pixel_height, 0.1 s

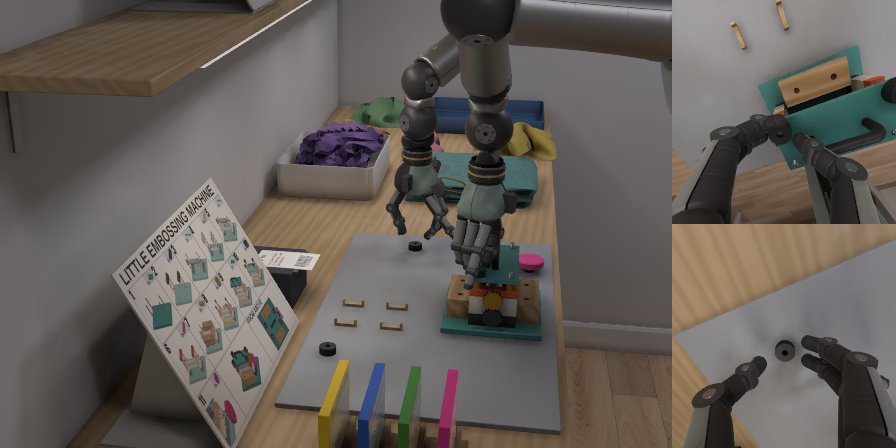R 160 713 1853, 0 100 0, 88 0 -47, 39, tips 0 -29 145, 23 28 146, 0 28 147, -23 100 131. L 241 630 1482, -1 100 0, 59 0 80, 27, tips 0 19 144, 23 -8 143, 0 -26 147, -23 -84 143. Base. Camera 765, 0 35 94, 100 1 0

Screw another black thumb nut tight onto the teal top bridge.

R414229052500500500499t500500500i500500500m500499500r500503497 L480262133500441500511t500509501i500481504m500497500r500489492 B500500500
